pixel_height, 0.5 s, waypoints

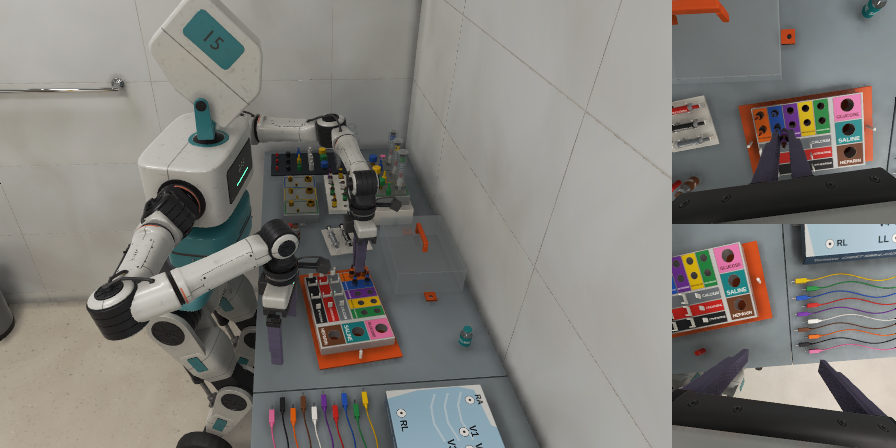R -95 826 750, 0 100 0, -13 0 -99, 128. L 79 873 1045, -1 100 1, 20 1 -98, 15. Base. Camera 994, 1 58 82, 100 -2 0

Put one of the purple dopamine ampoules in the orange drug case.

R284333168500500500500 L358280079500500499497
